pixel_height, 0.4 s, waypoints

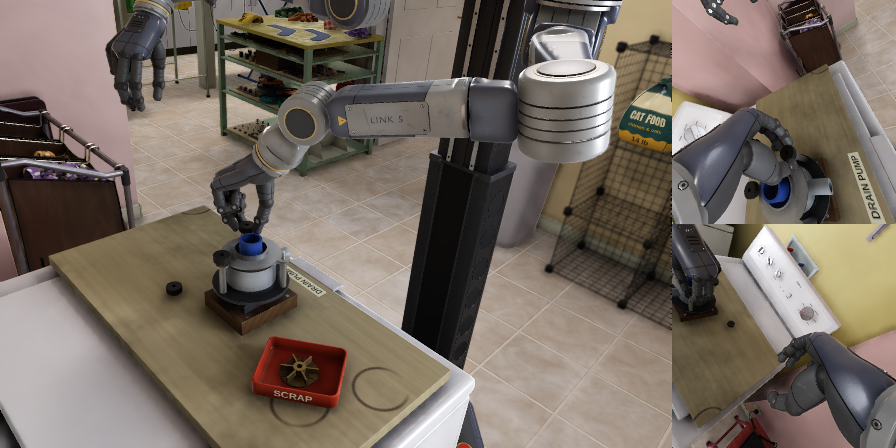R -312 294 923, 0 100 0, -30 0 -96, 46, tips 15 17 124, 23 77 125, 6 77 125, -10 40 66, -22 39 59. L -110 424 731, 0 100 0, 88 0 -47, 18, tips 16 -30 124, 24 -62 125, 6 -63 125, -10 -40 59, -21 -40 54. Base. Camera 567, 4 49 87, 100 -7 0

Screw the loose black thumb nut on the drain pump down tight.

R146097273500500500501t500500500i500500500m500501500r500500500l500500500 L245222143500573501485t499491497i499505498m500504498r500499498l500499499 B500500500
